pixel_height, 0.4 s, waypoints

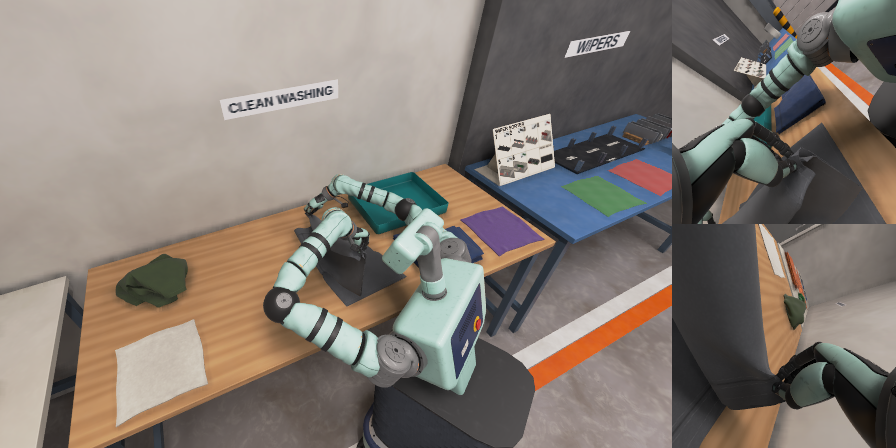R -125 947 1179, -32 90 31, -87 -15 -48, 0, tips 14 39 102, 18 50 105, 4 48 104. L 68 821 813, 0 100 0, -72 0 -70, 0, tips 14 -36 102, 18 -48 105, 1 -45 104. Base. Camera 1064, -1 65 76, 100 2 0

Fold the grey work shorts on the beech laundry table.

R310212116500500499500t505529480i499475486m500490494 L359250243501500499500t505467478i498527485m503510494 B500501500
